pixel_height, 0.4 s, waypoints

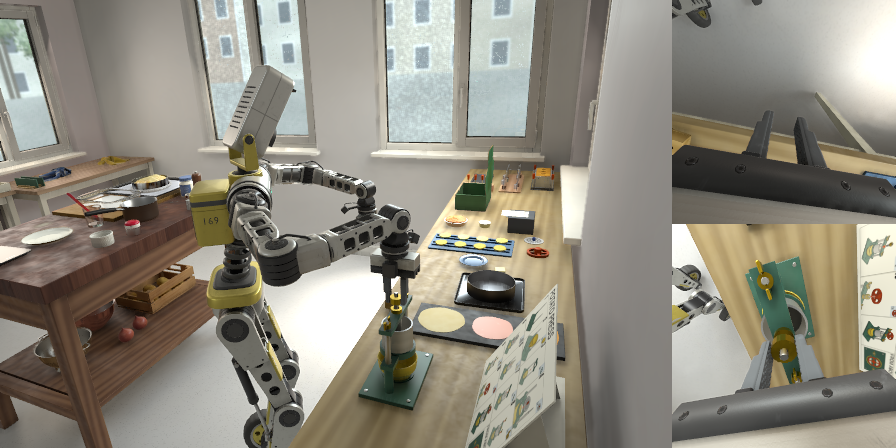R 113 572 999, 1 100 0, 89 -1 -45, 29. L 80 680 1628, 0 100 0, 40 0 92, 28. Base. Camera 807, -2 35 94, 100 6 0

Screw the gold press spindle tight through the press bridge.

R395297235501603501471 L367241127500500500500 B500500500
